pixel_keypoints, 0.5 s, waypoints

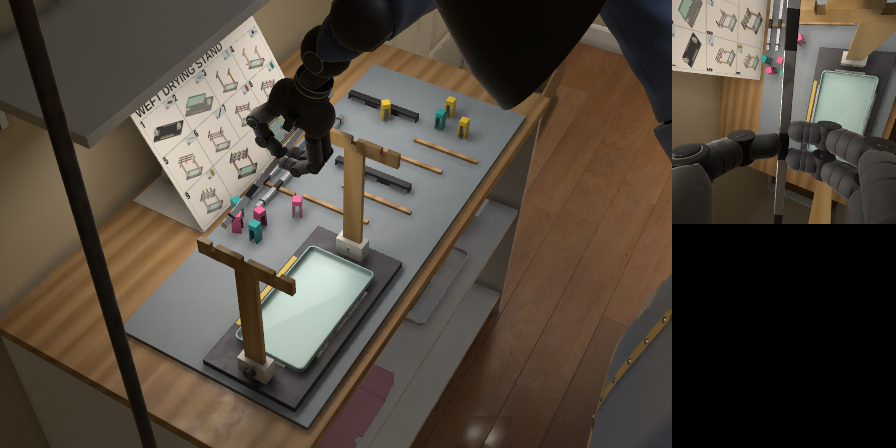R -93 -115 1468, -30 52 80, 84 54 -3, 5, tips 0 -15 157, 15 13 159, -15 13 159. Base. Camera 1318, 0 -70 -71

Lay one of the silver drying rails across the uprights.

R457357494433416494442426494t500507496i500493497m500493497 B500500500
